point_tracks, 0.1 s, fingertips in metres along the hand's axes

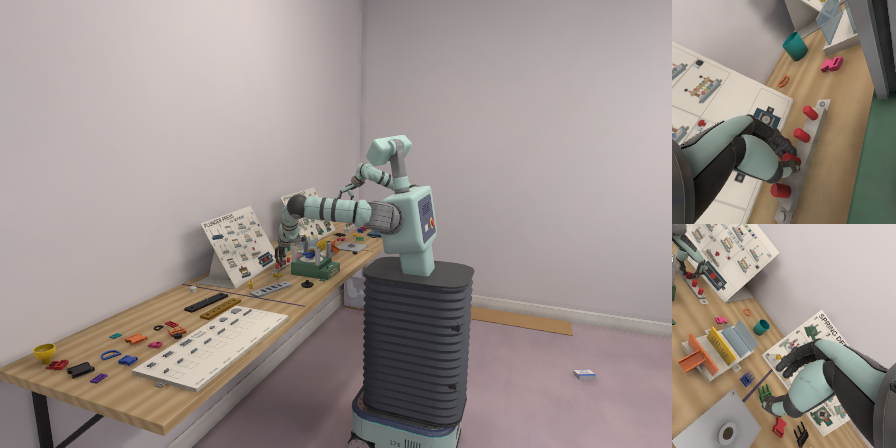R 51 -105 2416, -1 97 22, -97 -6 22, 35, tips 12 15 104, 20 63 105, 5 63 105. L -255 179 2145, -1 98 21, 60 17 -78, 6, tips 13 -30 104, 20 -48 106, 6 -50 105. Base. Camera 687, 1 -97 -22
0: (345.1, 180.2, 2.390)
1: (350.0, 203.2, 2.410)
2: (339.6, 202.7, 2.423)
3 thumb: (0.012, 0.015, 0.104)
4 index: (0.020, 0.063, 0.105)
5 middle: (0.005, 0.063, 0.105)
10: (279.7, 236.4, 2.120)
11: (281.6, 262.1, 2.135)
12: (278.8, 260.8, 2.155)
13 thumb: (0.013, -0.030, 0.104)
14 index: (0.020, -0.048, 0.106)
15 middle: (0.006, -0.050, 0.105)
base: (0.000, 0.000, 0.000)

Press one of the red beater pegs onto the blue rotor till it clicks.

0: (345.1, 180.2, 2.389)
1: (350.0, 203.2, 2.410)
2: (339.7, 202.7, 2.423)
5 middle: (0.005, 0.064, 0.105)
10: (279.7, 236.4, 2.120)
11: (281.3, 262.0, 2.138)
12: (279.1, 260.9, 2.153)
13 thumb: (0.014, -0.042, 0.100)
14 index: (0.018, -0.040, 0.104)
15 middle: (0.005, -0.042, 0.103)
